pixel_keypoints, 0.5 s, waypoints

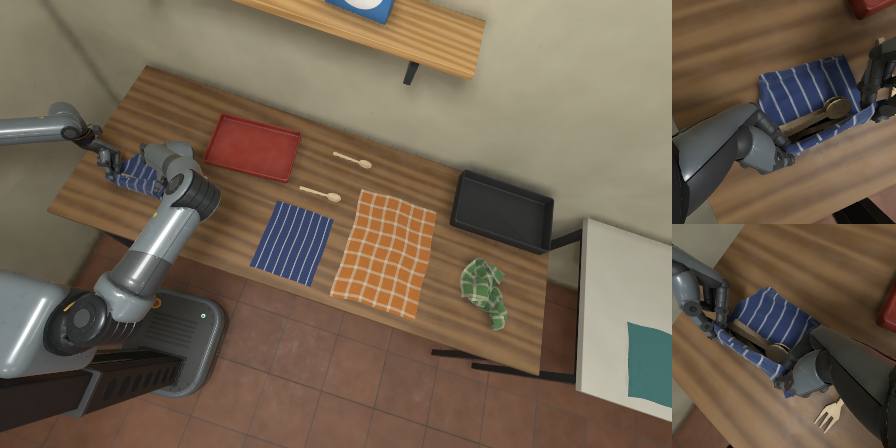R -606 -122 1135, -60 74 31, -13 -47 87, 0, tips 16 39 124, 24 51 125, 6 49 125, -14 43 56. L -754 -163 1134, 6 95 31, -10 32 -94, 0, tips 17 -38 124, 24 -50 125, 6 -48 125, -14 -43 57. Base. Camera 1146, 11 -33 -94

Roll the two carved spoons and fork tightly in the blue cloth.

R340400506322445502325440510t502518494i499488496m500491495r500500500 L271371505277426500284424509t502481493i499510496m500509495r500500500 B500500500
